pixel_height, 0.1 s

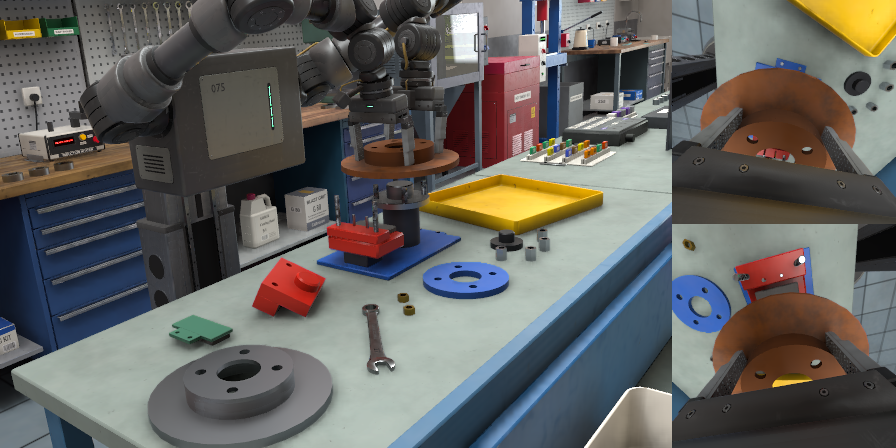R 76 255 1299, 6 99 9, -77 -1 64, 110. L 144 252 1381, -9 99 -8, 77 1 -63, 110. Base. Camera 459, -2 29 96, 100 7 0

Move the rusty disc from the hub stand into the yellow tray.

R385149215505500495499 L408142216494501503499 B500500501
